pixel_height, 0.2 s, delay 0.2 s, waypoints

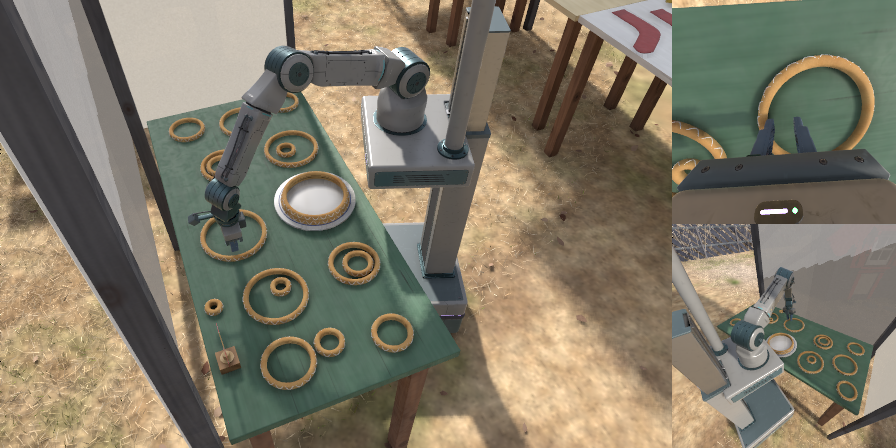R -303 1167 965, -4 99 11, -36 -11 92, 27. Base. Camera 1207, 0 75 66, 100 0 0

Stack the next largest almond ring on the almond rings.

R233241047499500500500 B500500500
